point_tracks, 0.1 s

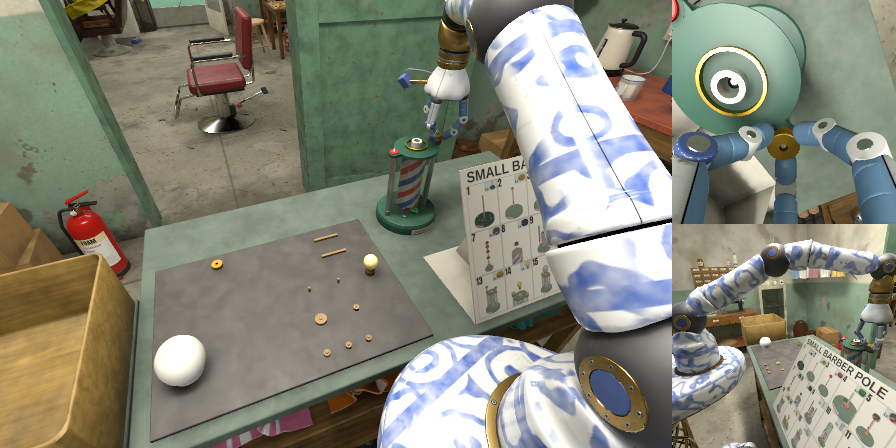R 235 -209 780, 1 74 67, 63 -52 57, 18, tips 0 -17 145, 15 8 145, -14 10 145. Base. Camera 589, -1 -75 -66
0: (447.6, 79.2, 0.700)
1: (432.7, 135.8, 0.769)
2: (440.3, 129.7, 0.791)
3: (0.000, -0.017, 0.145)
4: (0.015, 0.008, 0.145)
5: (-0.014, 0.010, 0.145)
base: (0.000, 0.000, 0.000)

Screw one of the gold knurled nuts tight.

0: (448.0, 78.6, 0.698)
1: (433.5, 133.6, 0.773)
2: (440.4, 130.9, 0.783)
3: (0.000, -0.006, 0.139)
4: (-0.003, 0.003, 0.136)
5: (-0.001, -0.004, 0.135)
